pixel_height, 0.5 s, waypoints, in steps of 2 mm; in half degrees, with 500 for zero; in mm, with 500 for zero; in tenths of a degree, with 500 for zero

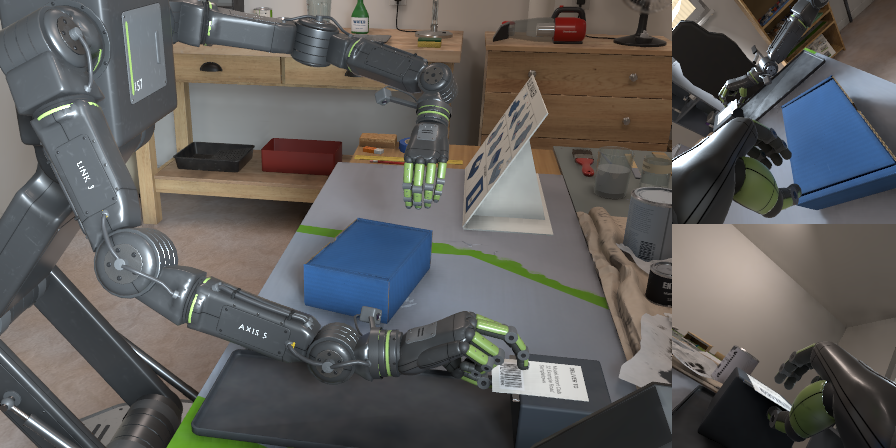R 220 516 763, 85 50 -16, 49 -87 -10, 29, tips 15 25 124, 24 68 125, 6 69 125, -10 40 66, -21 39 60. L 146 456 1228, -3 100 -7, 26 8 96, 32, tips 15 -24 124, 21 -70 126, 4 -70 125, -13 -71 121, -27 -73 109. Base. Camera 1324, 0 38 92, 100 0 0

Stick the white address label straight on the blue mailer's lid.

R508367406500500500488t500505501i500493500m500491500r500500500l501500500 L414197434500500500501t500500500i500500500m500500501r500500500l500500500 B500500500
